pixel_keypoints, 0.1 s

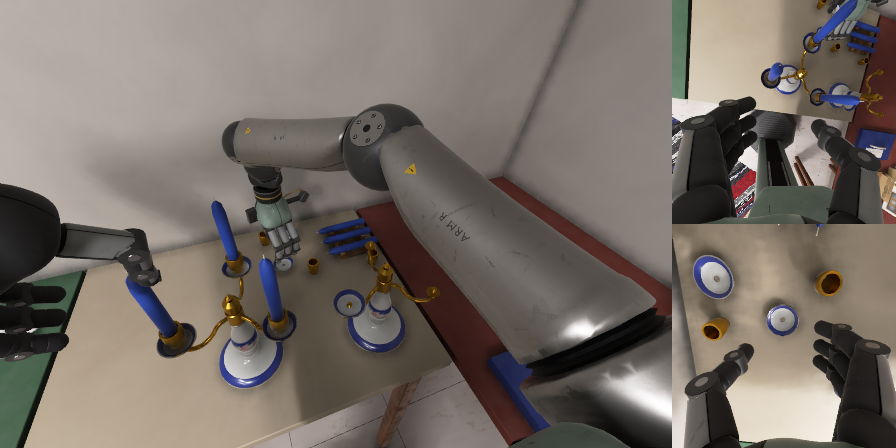R -149 50 742, 0 76 66, 61 52 -60, 70, tips 0 -45 145, 23 42 146, 0 42 146, -23 42 146. L -214 63 259, 1 48 88, 89 -40 21, 64, tips 0 42 145, 23 -40 147, 0 -40 147, -23 -40 147. Base. Camera 620, 0 -75 -66

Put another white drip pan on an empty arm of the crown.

R435482524435522519449550525t500500500i500500500m500500500r500500500 L117513498312572501206639497t500500500i500500500m500500500r500501500 B500500500
